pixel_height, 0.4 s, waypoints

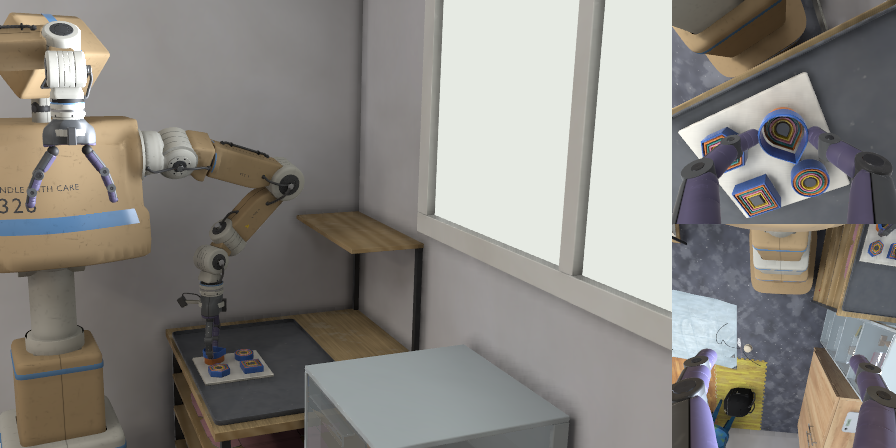R -487 268 1426, 0 100 0, 90 0 43, 126, tips 0 -74 146, 0 74 147. L -302 734 1856, 0 100 0, 3 0 100, 44, tips 0 30 146, 0 -30 146. Base. Camera 781, 0 21 98, 100 -1 0

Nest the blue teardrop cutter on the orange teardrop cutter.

R072197513500500500500 L212352036500500500486t500490498i500513497 B500500499
